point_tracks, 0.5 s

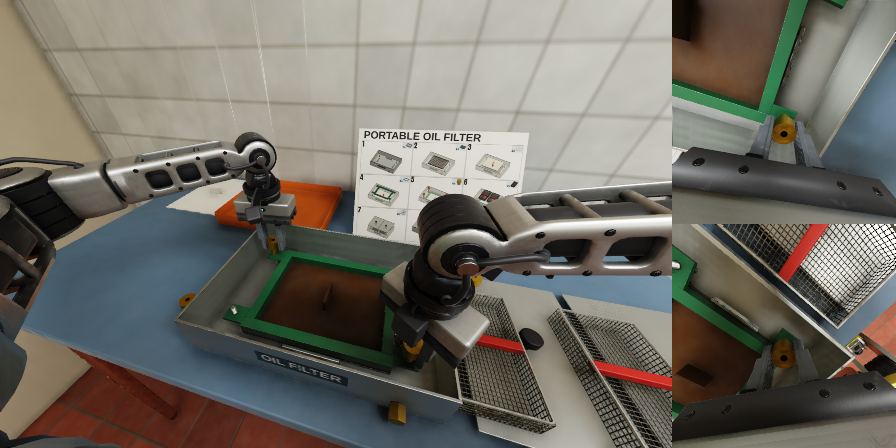R 110 180 326, 1 81 58, 60 46 -65, 27. L -143 45 515, 0 81 58, -99 -9 11, 27. Base. Head 19 36. Camera 405, 0 -81 -58
0: (430.8, 295.0, 0.257)
1: (398.0, 334.0, 0.342)
2: (424.8, 360.7, 0.311)
10: (263.4, 196.5, 0.445)
11: (263.1, 241.6, 0.518)
12: (282.8, 243.5, 0.513)
base: (0.000, 0.000, 0.000)
head: (0.331, 0.620)

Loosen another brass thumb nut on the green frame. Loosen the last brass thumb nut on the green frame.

0: (431.1, 294.7, 0.257)
1: (404.5, 347.8, 0.325)
2: (416.9, 344.3, 0.329)
10: (262.7, 196.4, 0.446)
11: (269.2, 244.9, 0.508)
12: (275.4, 240.1, 0.522)
